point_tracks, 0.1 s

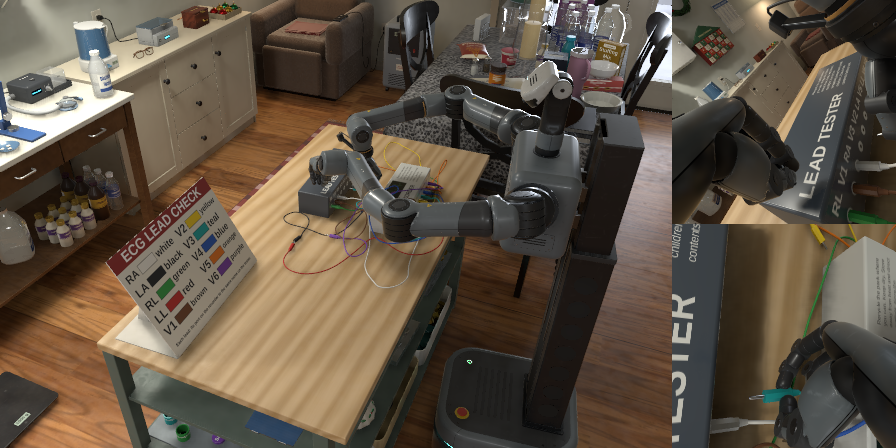R 81 -110 2044, -33 92 21, 74 11 66, 0, tips 14 35 107, 24 53 109, 6 45 64, -14 42 57. L -41 -139 1963, -8 62 78, 30 76 -58, 0, tips 15 -41 123, 24 -52 125, 6 -51 125, -13 -51 121. Base. Camera 1129, 0 -82 -57
0: (370.9, 157.3, 2.019)
1: (356.6, 190.2, 2.038)
2: (360.8, 191.1, 2.051)
3: (0.014, 0.035, 0.107)
4: (0.024, 0.053, 0.109)
5: (0.006, 0.045, 0.064)
6: (-0.014, 0.042, 0.057)
10: (324.9, 154.0, 1.870)
11: (323.2, 182.5, 1.957)
12: (321.5, 178.1, 1.969)
13: (0.015, -0.041, 0.123)
14: (0.024, -0.052, 0.125)
15: (0.006, -0.051, 0.125)
16: (-0.013, -0.051, 0.121)
base: (0.000, 0.000, 0.000)

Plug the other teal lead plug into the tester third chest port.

0: (371.0, 159.9, 2.025)
1: (357.3, 192.9, 2.043)
2: (361.8, 193.9, 2.056)
3: (0.020, 0.051, 0.098)
4: (0.024, 0.038, 0.098)
5: (0.006, 0.045, 0.063)
6: (-0.013, 0.042, 0.057)
10: (324.8, 154.1, 1.870)
11: (323.2, 182.5, 1.957)
12: (321.4, 178.1, 1.969)
13: (0.016, -0.043, 0.122)
14: (0.024, -0.049, 0.124)
15: (0.006, -0.050, 0.124)
